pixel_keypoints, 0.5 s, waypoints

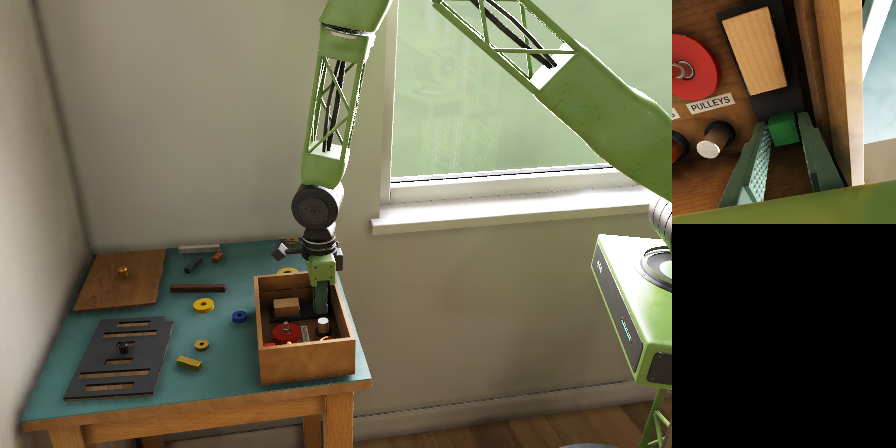R -33 171 1132, 0 89 45, -17 -45 88, 31. Base. Camera 681, 0 -89 -45

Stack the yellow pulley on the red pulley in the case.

R481517481 B500500500
